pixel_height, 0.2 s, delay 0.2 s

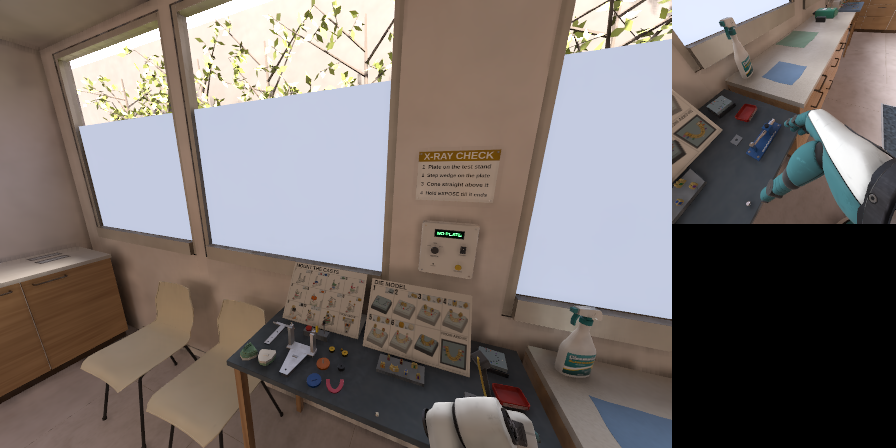R 356 558 396, 3 77 64, 98 11 -19, 96, tips 15 -12 123, 21 106 124, 4 106 125, -13 107 122, -28 104 102. Base. Head 3 13. Camera 772, 0 23 97, 100 0 0

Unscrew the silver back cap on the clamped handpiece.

R491419215500500500500t500500500i500500500m500500500r500500500l500500500 B499503551
